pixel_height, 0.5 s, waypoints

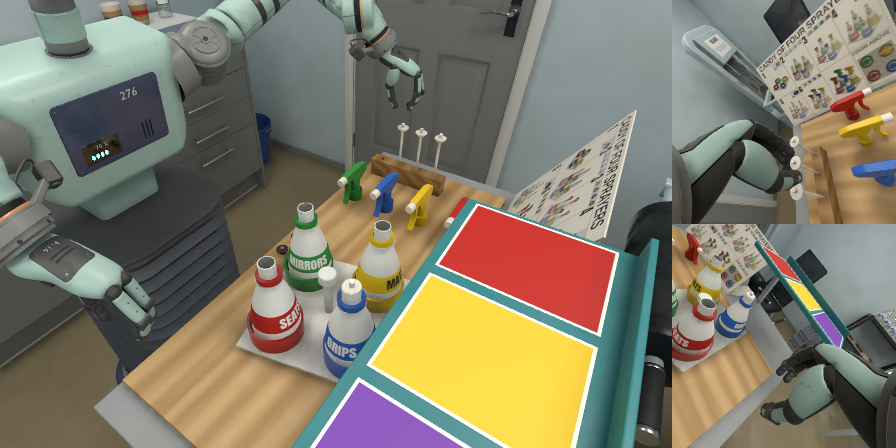R -233 353 256, 0 100 0, 94 0 -34, 38, tips 13 14 105, 20 64 105, 5 65 106. L 135 369 813, 0 100 -1, -100 0 9, 17, tips 13 -25 105, 20 -54 105, 5 -54 105. Base. Camera 607, -1 66 76, 100 2 0

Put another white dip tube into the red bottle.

R121318254500500500501t500500500i500500500m500500500 L403111196501489500499t500499500m500500500 B500500500
